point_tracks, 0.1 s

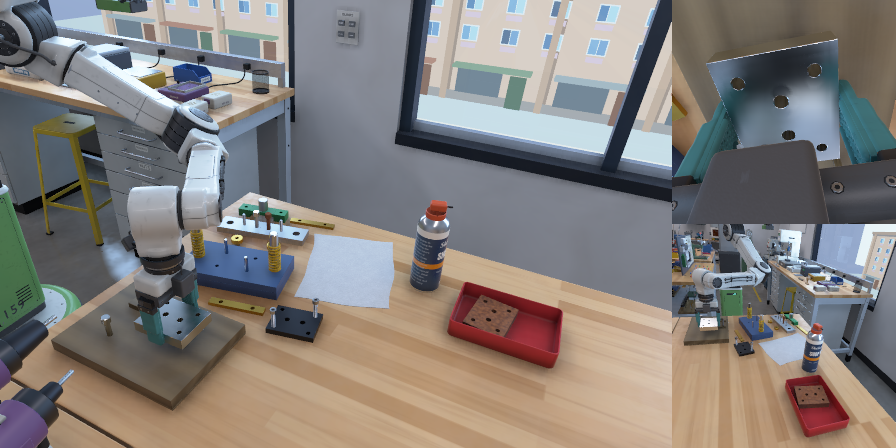R -288 172 856, -4 86 51, -42 45 -79, 80. Base. Camera 667, 4 -86 -51
0: (163.4, 264.7, 0.794)
1: (191.2, 303.0, 0.895)
2: (152.8, 337.4, 0.816)
base: (0.000, 0.000, 0.000)

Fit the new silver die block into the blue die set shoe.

0: (181.7, 236.4, 0.831)
1: (203.9, 277.4, 0.929)
2: (173.9, 305.4, 0.857)
